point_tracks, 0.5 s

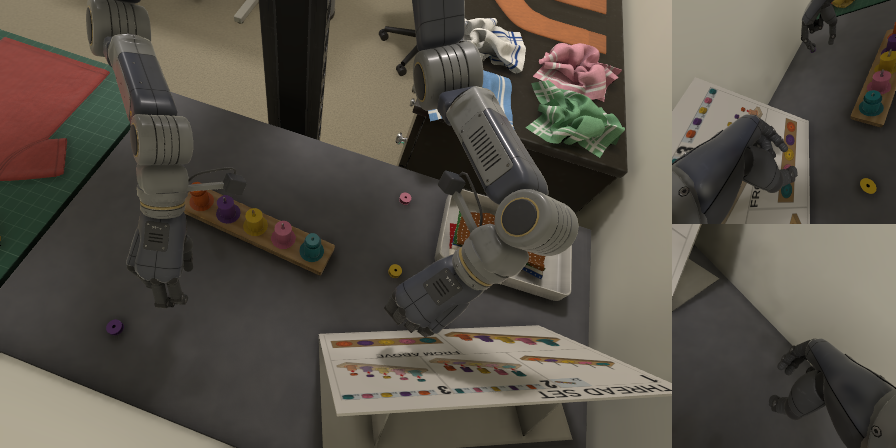R -250 92 665, -9 52 85, -10 84 -53, 40, tips 15 20 125, 23 74 126, 6 74 126, -10 40 66, -22 39 60. L 110 122 625, -6 39 92, 85 -47 25, 14, tips 15 -26 125, 15 -67 125, 6 -43 74, -10 -40 66, -21 -39 59. Base. Camera 740, 9 -49 -87
0: (161.9, 244.8, 0.563)
1: (187.1, 263.4, 0.680)
2: (176.1, 296.9, 0.649)
3: (0.015, 0.020, 0.125)
4: (0.023, 0.074, 0.126)
5: (0.006, 0.074, 0.126)
6: (-0.010, 0.040, 0.066)
7: (-0.022, 0.039, 0.060)
10: (427.0, 282.1, 0.515)
11: (415.3, 296.9, 0.629)
12: (397.6, 308.3, 0.621)
13: (0.015, -0.026, 0.125)
14: (0.015, -0.067, 0.125)
15: (0.006, -0.043, 0.074)
16: (-0.010, -0.040, 0.066)
17: (-0.021, -0.039, 0.059)
base: (0.000, 0.000, 0.000)

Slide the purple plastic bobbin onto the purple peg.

0: (110.6, 267.3, 0.555)
1: (145.6, 281.9, 0.673)
2: (131.0, 316.7, 0.641)
7: (-0.021, 0.039, 0.060)
10: (426.9, 282.2, 0.515)
11: (415.2, 296.9, 0.630)
12: (397.4, 308.4, 0.621)
13: (0.015, -0.027, 0.125)
